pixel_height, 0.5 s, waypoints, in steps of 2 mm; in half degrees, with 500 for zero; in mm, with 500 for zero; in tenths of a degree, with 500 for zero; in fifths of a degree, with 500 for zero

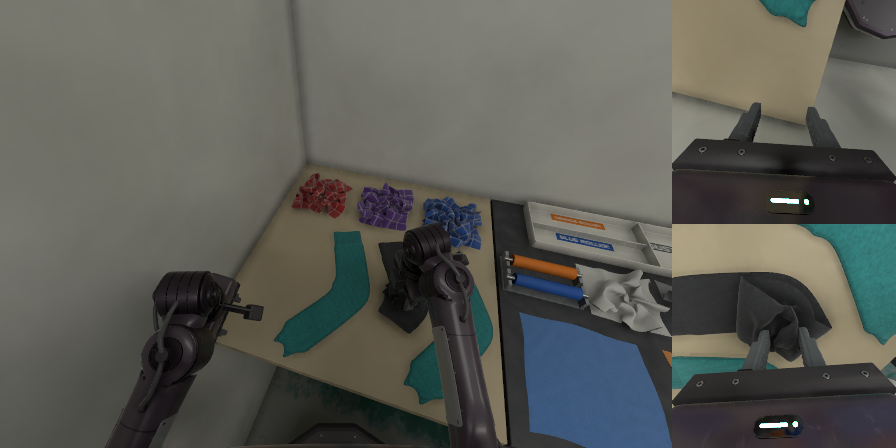R 164 614 308, 0 100 0, 19 0 -98, 36. L -229 575 248, -6 96 27, -27 24 -93, 58. Base. Head 0 49. Camera 1466, 0 75 66, 100 0 0

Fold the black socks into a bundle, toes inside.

R404296426500500500480 L227314445 B500500500
